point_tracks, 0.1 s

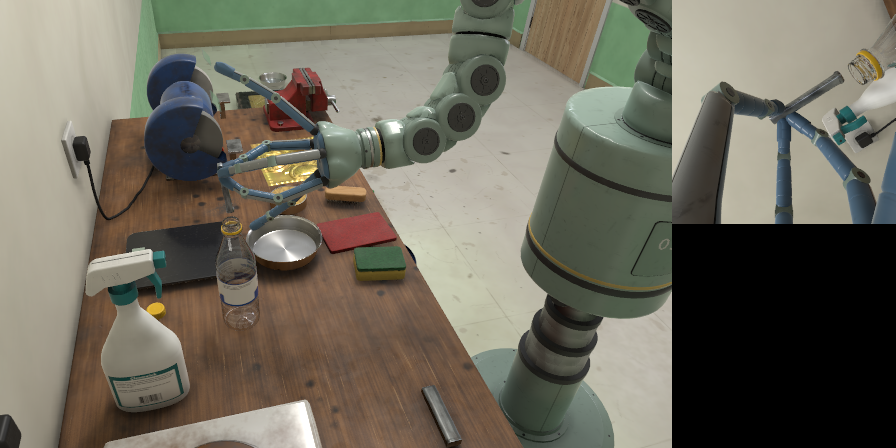R -157 -73 739, -97 19 -14, 22 59 -77, 4, tips 0 -10 190, 136 -44 166, 5 6 190, -5 6 190, -136 -44 167. Camera 684, 3 -80 -60
0: (307.2, 157.5, 0.755)
1: (224.3, 167.8, 0.748)
2: (225.3, 176.6, 0.730)
3: (0.000, -0.010, 0.190)
4: (0.136, -0.044, 0.166)
5: (0.005, 0.006, 0.190)
6: (-0.005, 0.006, 0.190)
7: (-0.136, -0.044, 0.167)

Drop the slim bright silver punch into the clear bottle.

0: (306.8, 160.4, 0.749)
1: (222.8, 166.1, 0.757)
2: (225.3, 187.9, 0.712)
3: (0.000, 0.028, 0.168)
5: (-0.014, -0.020, 0.174)
6: (0.014, -0.020, 0.174)
